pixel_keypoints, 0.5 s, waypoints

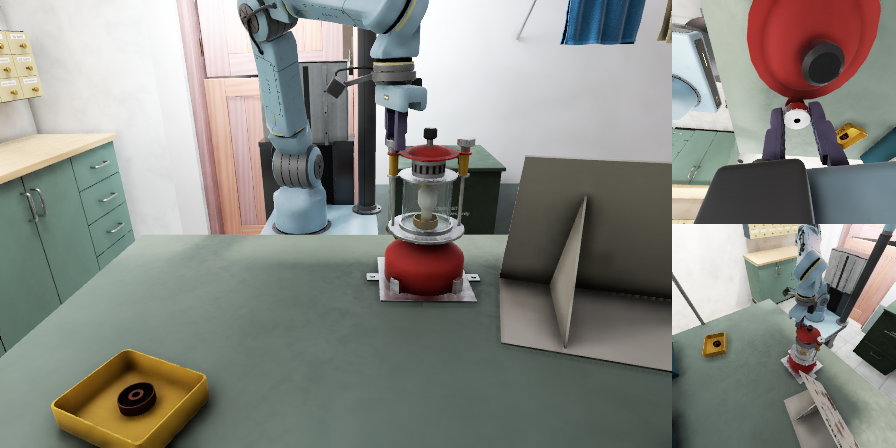R 92 -140 714, 2 92 38, 29 36 -89, 25. Base. Camera 405, -3 -92 -39

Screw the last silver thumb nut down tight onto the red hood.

R563256498568369487555375507 B500500500
